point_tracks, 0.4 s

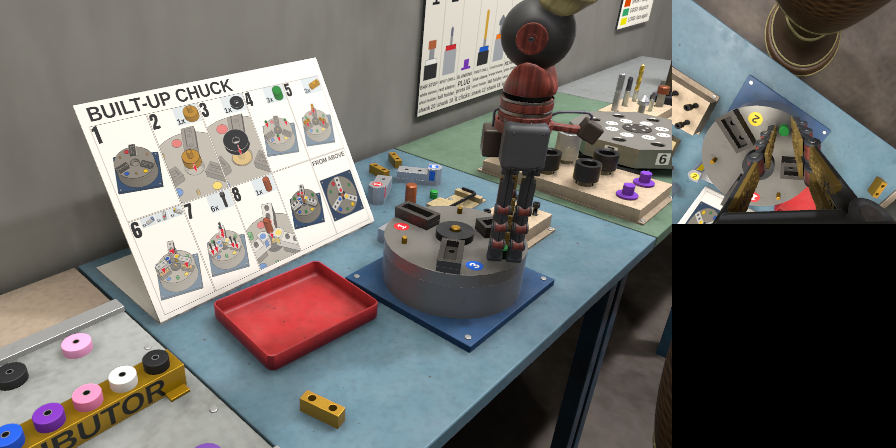R 232 24 804, 0 88 47, -15 47 -87, 25. Camera 507, 1 -88 -47
0: (516.2, 159.0, 0.747)
1: (501.4, 232.4, 0.824)
2: (504.8, 248.3, 0.784)

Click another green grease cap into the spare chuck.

0: (517.4, 150.7, 0.744)
1: (502.4, 225.1, 0.820)
2: (505.9, 240.7, 0.781)
